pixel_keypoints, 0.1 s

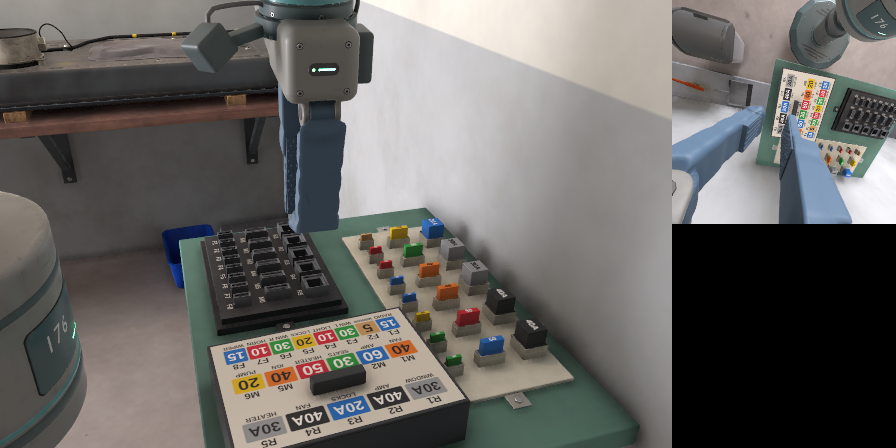R -24 -19 480, -3 86 52, -23 -51 83, 25. Base. Camera 1336, 0 -89 -46

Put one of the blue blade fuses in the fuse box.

R491220597494441599480406589 B500500500
